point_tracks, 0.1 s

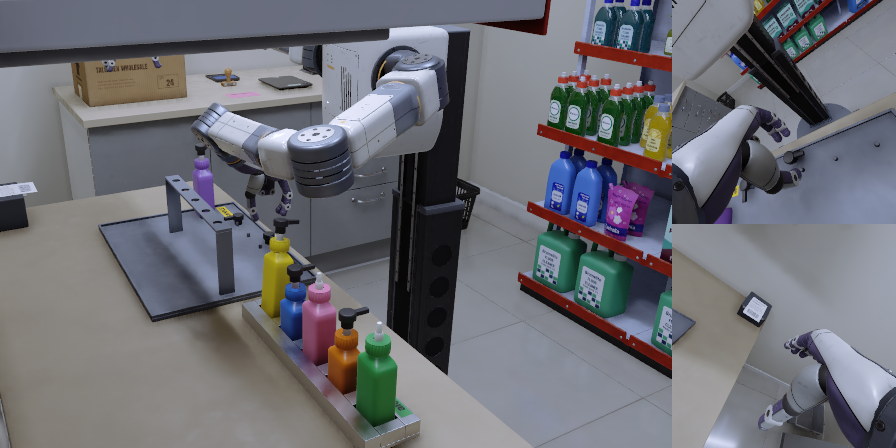R -503 -395 1717, -1 92 39, -90 16 -40, 96, tips 15 -12 123, 21 106 124, 4 106 125, -13 107 122, -28 104 102. L -142 -25 1445, -2 92 39, -80 23 -56, 48, tips 15 -15 124, 24 -78 125, 6 -78 125, -10 -40 66, -22 -39 59. Base. Camera 640, 1 -92 -39
0: (127.6, 14.0, 1.670)
1: (156.0, 62.6, 1.740)
2: (108.4, 65.6, 1.694)
3: (0.015, -0.012, 0.123)
4: (0.021, 0.106, 0.124)
5: (0.004, 0.106, 0.125)
6: (-0.013, 0.107, 0.122)
7: (-0.028, 0.104, 0.102)
10: (265.9, 156.1, 1.398)
11: (253.2, 214.7, 1.425)
12: (281.0, 207.6, 1.464)
13: (0.015, -0.015, 0.124)
14: (0.024, -0.078, 0.125)
15: (0.006, -0.078, 0.125)
16: (-0.010, -0.040, 0.066)
17: (-0.022, -0.039, 0.059)
base: (0.000, 0.000, 0.000)

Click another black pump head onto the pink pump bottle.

0: (127.7, 14.1, 1.670)
1: (156.2, 62.7, 1.741)
2: (108.6, 65.8, 1.694)
10: (266.0, 163.1, 1.436)
11: (252.4, 219.1, 1.468)
12: (281.9, 213.8, 1.498)
13: (0.015, -0.014, 0.124)
17: (-0.021, -0.039, 0.059)
